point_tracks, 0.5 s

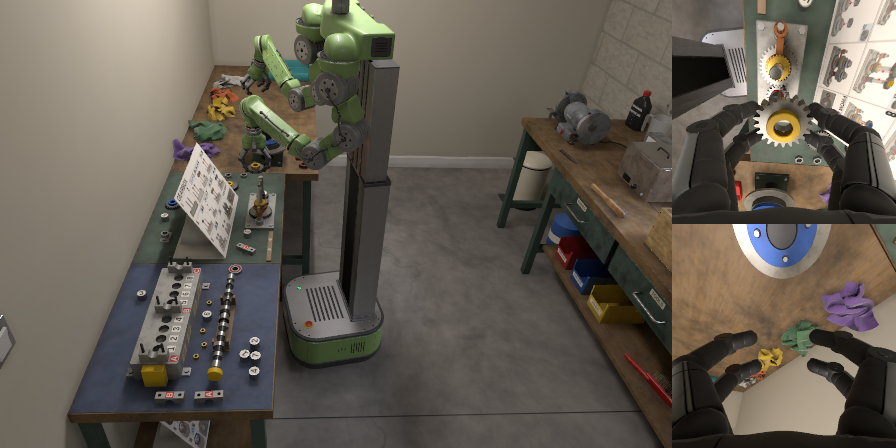R -383 -626 2375, -28 58 76, -75 36 -55, 52, tips 19 -34 134, 18 34 133, -18 34 134, -18 -34 134. L -321 -228 2018, -5 81 59, -99 3 -12, 53, tips 18 34 146, 18 -36 146, -18 -32 146, -18 32 146. Base. Camera 2023, 5 -81 -58
0: (257.8, 68.9, 2.284)
1: (259.9, 88.0, 2.395)
2: (247.0, 91.3, 2.355)
3: (0.019, -0.034, 0.134)
4: (0.018, 0.034, 0.133)
5: (-0.018, 0.034, 0.134)
6: (-0.018, -0.034, 0.134)
10: (253.0, 138.6, 1.947)
11: (245.1, 166.0, 2.013)
12: (263.7, 165.7, 2.022)
13: (0.018, 0.034, 0.146)
14: (0.018, -0.036, 0.146)
15: (-0.018, -0.032, 0.146)
16: (-0.018, 0.032, 0.146)
base: (0.000, 0.000, 0.000)

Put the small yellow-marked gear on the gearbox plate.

0: (257.8, 68.9, 2.284)
1: (259.9, 88.0, 2.396)
2: (247.0, 91.3, 2.355)
3: (0.019, -0.034, 0.133)
5: (-0.018, 0.034, 0.133)
6: (-0.018, -0.033, 0.133)
10: (257.8, 141.1, 1.983)
11: (251.9, 167.9, 2.051)
12: (266.5, 168.0, 2.055)
13: (0.018, 0.007, 0.138)
14: (0.018, 0.003, 0.133)
15: (-0.018, 0.003, 0.133)
16: (-0.018, -0.002, 0.133)
